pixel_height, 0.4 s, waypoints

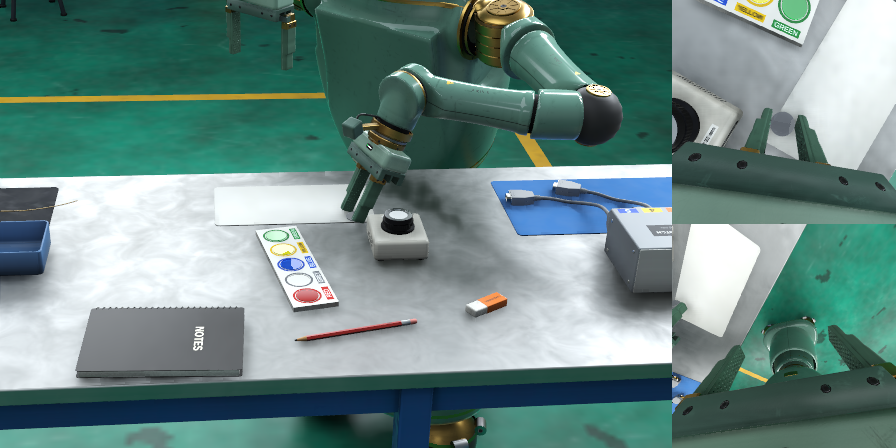R -113 639 1837, 0 100 0, -78 0 63, 110. L 51 819 1613, -38 91 -16, -43 -1 90, 31. Camera 839, 1 46 89, 100 -3 0

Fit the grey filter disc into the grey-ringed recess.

R260053200 L330195055500499500498
